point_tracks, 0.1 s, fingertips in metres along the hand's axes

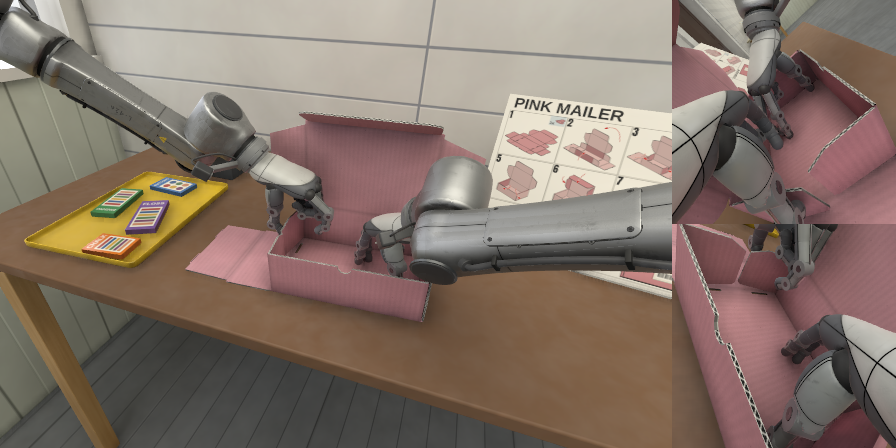R 73 88 615, -3 84 54, -41 -50 76, 99, tips 9 -7 134, 26 109 136, 6 107 134, -11 43 72. L -55 15 648, 17 83 54, -96 1 29, 41, tips 12 -5 129, 17 -78 123, 7 -46 77, -11 -43 71. Base. Camera 411, 3 -85 -52
0: (386.2, 214.6, 0.550)
1: (397.3, 298.6, 0.570)
2: (362.1, 255.2, 0.660)
3 thumb: (0.009, -0.007, 0.134)
4 index: (0.026, 0.109, 0.136)
5 middle: (0.006, 0.107, 0.134)
6 ring: (-0.011, 0.043, 0.072)
10: (287.6, 170.7, 0.584)
11: (288.3, 231.8, 0.657)
12: (320.2, 231.5, 0.639)
13 thumb: (0.012, -0.005, 0.129)
14 index: (0.017, -0.078, 0.123)
15 middle: (0.007, -0.046, 0.077)
16 ring: (-0.011, -0.043, 0.071)
base: (0.000, 0.000, 0.000)

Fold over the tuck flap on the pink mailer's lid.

0: (385.1, 223.1, 0.558)
1: (396.5, 306.4, 0.575)
2: (361.7, 263.0, 0.667)
3 thumb: (0.009, -0.006, 0.134)
5 middle: (0.006, 0.110, 0.135)
10: (285.4, 172.7, 0.579)
11: (298.7, 230.7, 0.658)
12: (328.0, 226.7, 0.637)
13 thumb: (0.013, -0.010, 0.130)
14 index: (0.016, -0.079, 0.123)
15 middle: (0.007, -0.047, 0.080)
16 ring: (-0.011, -0.044, 0.071)
